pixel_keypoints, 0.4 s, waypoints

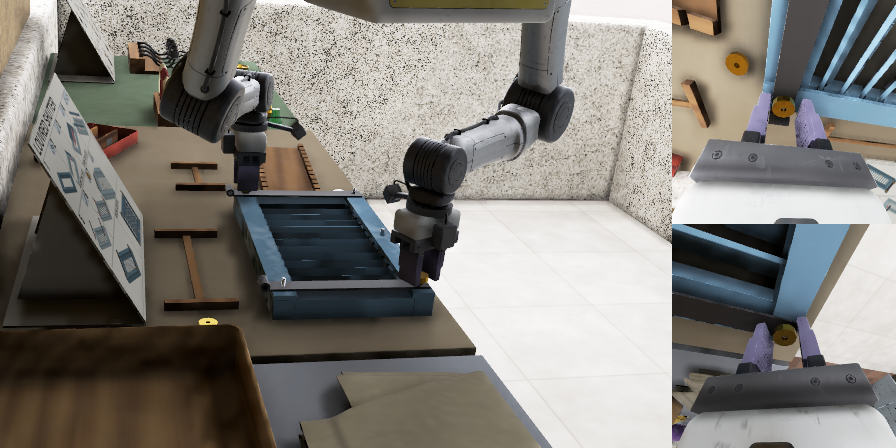R 129 74 1378, -10 93 36, 77 -16 62, 33. L -171 -82 1692, -9 93 36, 25 37 -90, 33. Base. Camera 1412, 9 -93 -36

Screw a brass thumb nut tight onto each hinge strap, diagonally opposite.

R593462500578572507587568493 L414343500411437509408432492 B501500500
